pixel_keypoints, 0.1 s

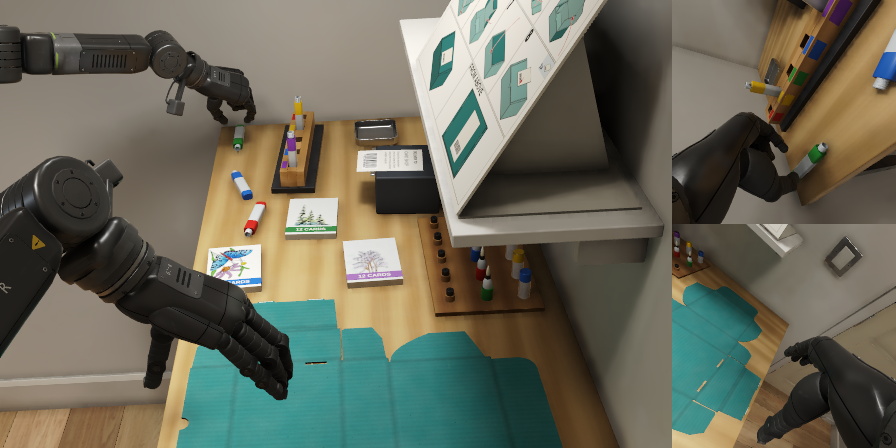R -111 139 804, 5 84 54, 100 -6 0, 96, tips 15 -12 123, 21 106 124, 4 106 125, -13 107 122, -28 104 102. L -201 -211 1737, 3 46 89, -100 6 0, 18, tips 15 -23 124, 15 -69 125, 6 -44 74, -10 -40 66, -22 -39 59. Base. Camera 807, -5 -84 -54

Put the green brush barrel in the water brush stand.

L392294502389348502411346502t500499500i500500500r500500500l500501499
